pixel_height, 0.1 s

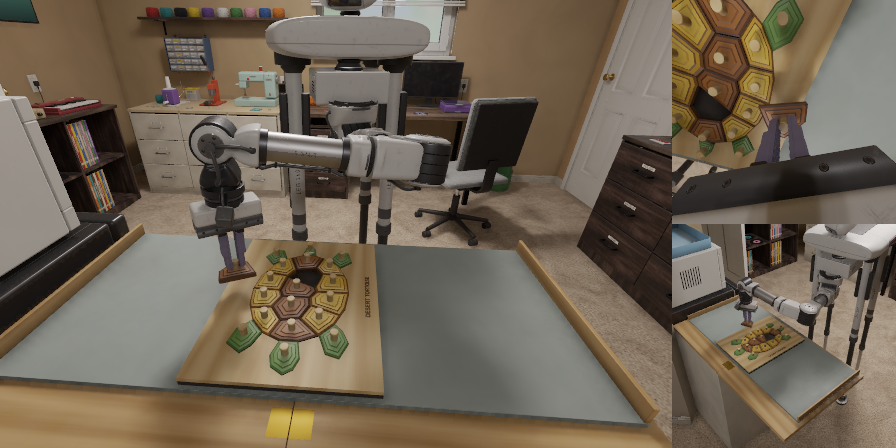R -186 355 503, 0 100 -1, -86 -1 -51, 12. Base. Camera 449, 0 48 88, 100 -1 0

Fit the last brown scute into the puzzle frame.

R268254094501548499488 B500500500
